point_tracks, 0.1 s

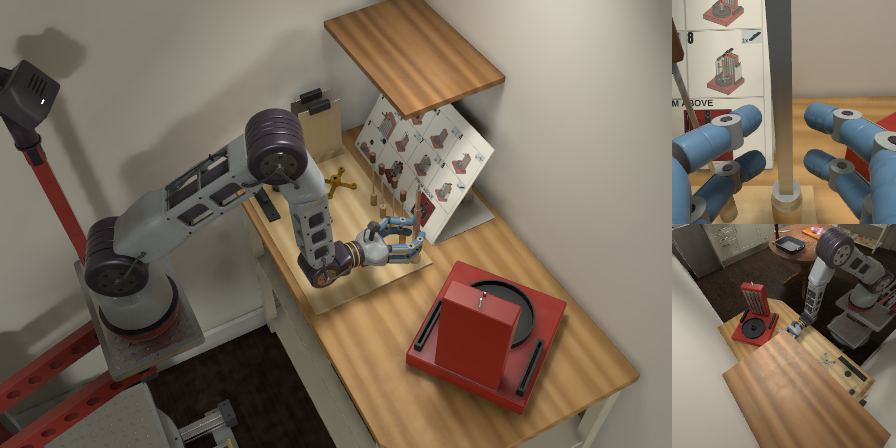R 182 25 1678, 88 -27 40, 47 67 -58, 28, tips 18 -22 146, 18 22 147, -18 22 146, -18 -22 146. Base. Camera 1421, -5 -64 -77
0: (368.4, 248.0, 1.630)
1: (406.5, 226.8, 1.692)
2: (417.3, 240.5, 1.664)
3: (0.018, -0.022, 0.146)
4: (0.018, 0.022, 0.147)
5: (-0.018, 0.022, 0.146)
6: (-0.018, -0.022, 0.146)
base: (0.000, 0.000, 0.000)

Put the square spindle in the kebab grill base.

0: (370.0, 246.9, 1.631)
1: (408.1, 225.8, 1.693)
2: (419.0, 239.6, 1.665)
4: (0.018, 0.022, 0.146)
